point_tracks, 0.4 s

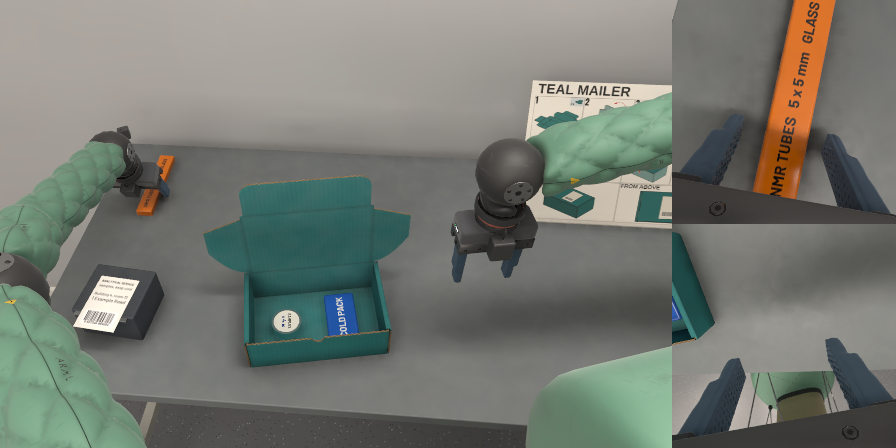R 231 74 908, 1 68 73, 99 -9 7, 70. L -431 -77 1325, 5 29 95, 100 4 -6, 68. Base. Camera 933, -1 -68 -73
0: (495.8, 217.2, 0.820)
1: (453.3, 272.5, 0.905)
2: (508.7, 267.1, 0.911)
10: (127.5, 169.8, 1.210)
11: (166.6, 190.5, 1.322)
12: (129.5, 189.1, 1.328)
base: (0.000, 0.000, 0.000)

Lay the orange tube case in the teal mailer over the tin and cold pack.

0: (496.0, 217.3, 0.820)
1: (453.4, 272.6, 0.904)
2: (508.9, 267.2, 0.910)
10: (128.6, 172.8, 1.216)
11: (160.1, 192.8, 1.328)
12: (137.8, 192.0, 1.332)
